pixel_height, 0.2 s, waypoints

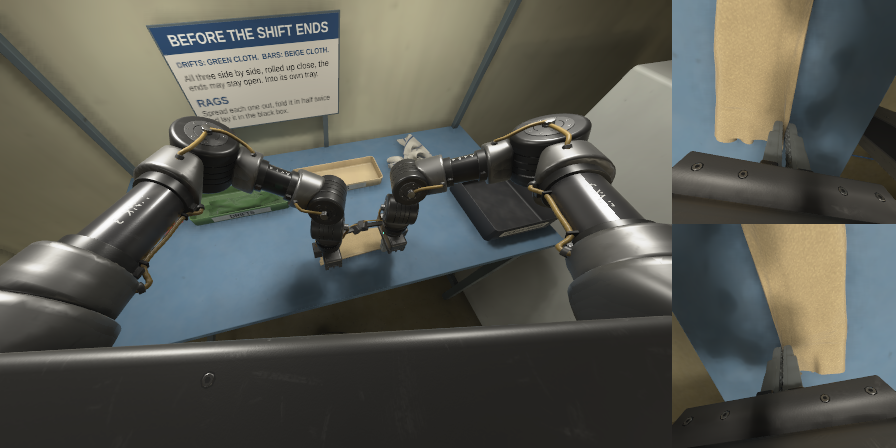R 157 651 329, 0 100 1, -24 -1 97, 2. L -19 651 279, 0 100 0, 24 0 -97, 6. Base. Head -3 57. Camera 671, 0 84 54, 100 0 0

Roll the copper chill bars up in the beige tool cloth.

R384247017500500500498 L329261017500500500499 B500500500
